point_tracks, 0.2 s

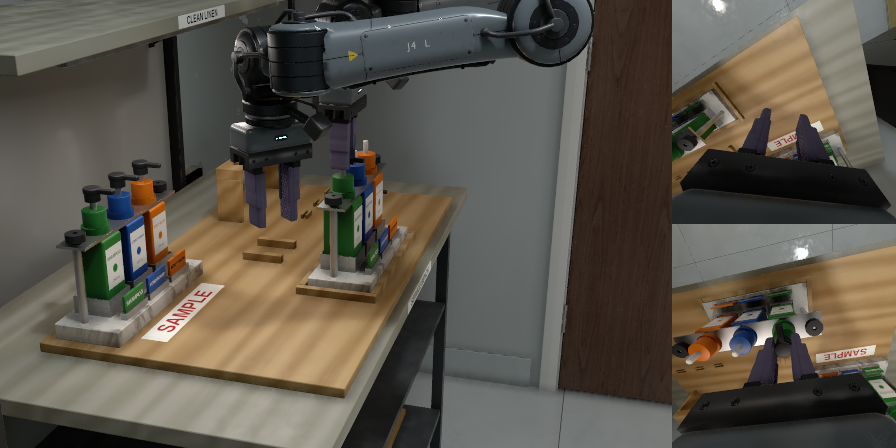R 10 -100 1351, -1 94 34, -29 32 -90, 22. L -82 -14 1154, 1 94 34, -82 20 -53, 37. Base. Camera 580, 0 -94 -34
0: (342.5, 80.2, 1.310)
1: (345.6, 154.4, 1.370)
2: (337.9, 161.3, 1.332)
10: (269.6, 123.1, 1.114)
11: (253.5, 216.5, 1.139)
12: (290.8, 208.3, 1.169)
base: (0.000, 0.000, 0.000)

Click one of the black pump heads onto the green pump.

0: (342.2, 78.9, 1.309)
1: (343.6, 154.9, 1.359)
2: (339.9, 158.3, 1.341)
10: (269.7, 122.7, 1.114)
11: (253.7, 216.1, 1.139)
12: (290.9, 207.9, 1.170)
